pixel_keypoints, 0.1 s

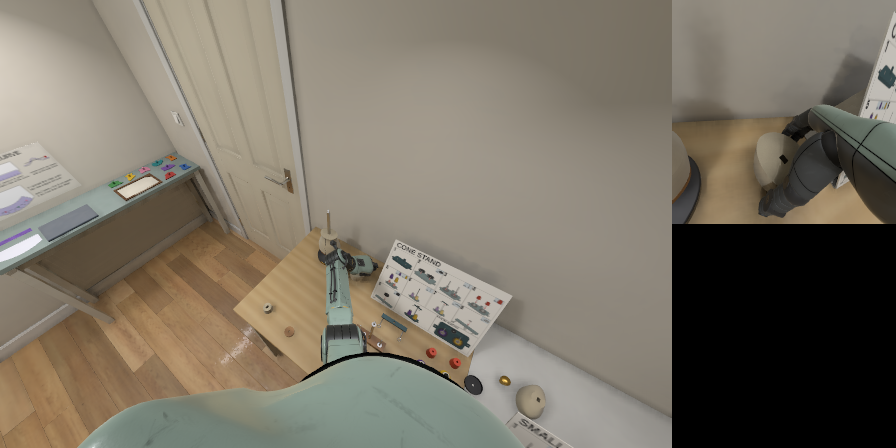R 106 216 1090, -5 52 85, 97 -17 15, 102, tips 19 -5 149, 31 116 150, 8 117 150, -14 48 80. Base. Head 28 48. Camera 991, 0 -67 -74

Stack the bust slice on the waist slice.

R525552500509571500534563500t500500500m500500500r500500500 B500500500
